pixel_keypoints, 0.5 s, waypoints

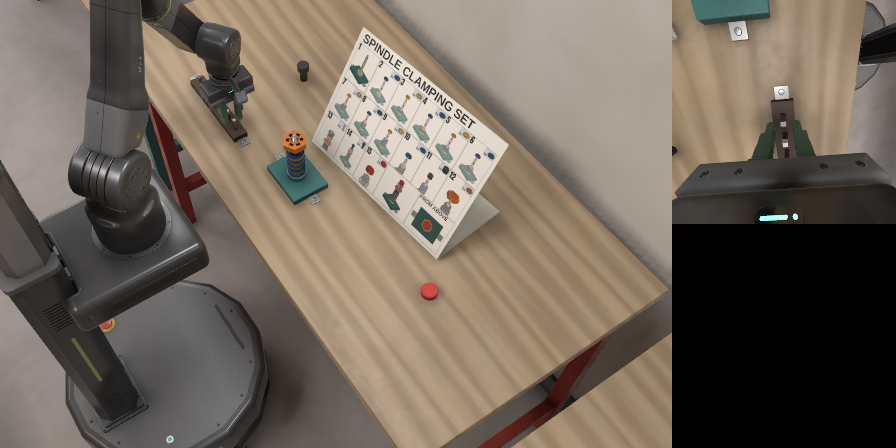R -241 -249 1780, 0 55 83, -83 46 -31, 24. Base. Camera 2249, 0 -55 -83

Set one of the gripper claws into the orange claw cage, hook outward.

R390284500400336498392342502 B500500500
